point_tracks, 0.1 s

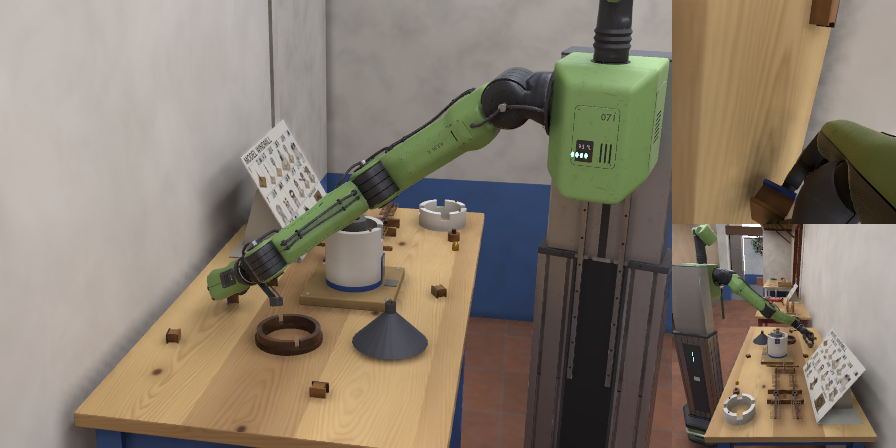R -230 150 1979, 4 17 98, -96 27 0, 10, tips 15 30 124, 15 66 125, 7 45 63, -11 43 55. Base. Camera 1643, 0 -94 -34
0: (222.5, 285.1, 1.861)
1: (238.2, 288.6, 1.979)
2: (225.0, 292.3, 1.979)
3: (0.015, 0.030, 0.124)
4: (0.015, 0.066, 0.125)
5: (0.007, 0.045, 0.063)
6: (-0.011, 0.043, 0.055)
base: (0.000, 0.000, 0.000)

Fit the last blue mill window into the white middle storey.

0: (222.7, 284.7, 1.861)
1: (236.1, 288.9, 1.979)
2: (227.4, 291.3, 1.979)
3: (0.016, 0.040, 0.122)
4: (0.017, 0.055, 0.122)
6: (-0.010, 0.042, 0.056)
